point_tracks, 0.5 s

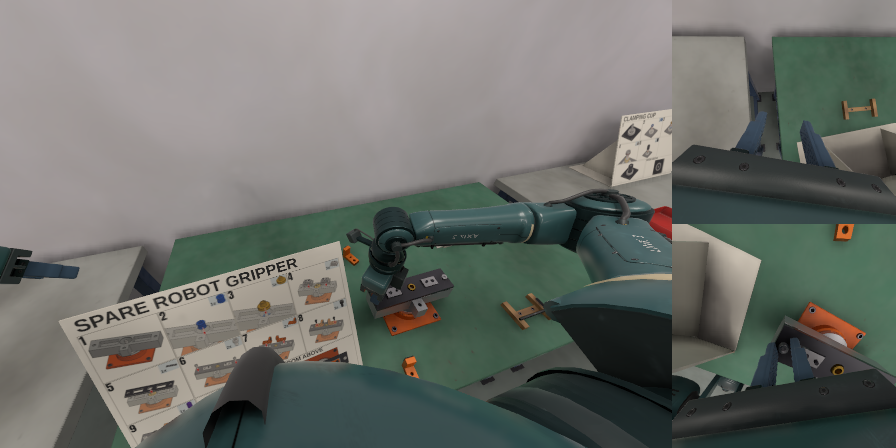R 97 163 520, 1 74 68, 54 -57 62, 19. L -488 83 384, 1 30 95, 100 0 -1, 48. Base. Head -17 43. Camera 1426, 0 -73 -68
0: (384.3, 261.1, 0.439)
1: (373.2, 299.8, 0.508)
2: (380.5, 286.9, 0.532)
10: (-71.4, 261.7, 0.269)
11: (69.9, 271.3, 0.384)
12: (30.8, 271.3, 0.384)
base: (0.000, 0.000, 0.000)
head: (-0.299, 0.749)

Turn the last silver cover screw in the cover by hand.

0: (384.9, 260.6, 0.439)
1: (373.4, 294.7, 0.516)
2: (380.4, 290.9, 0.524)
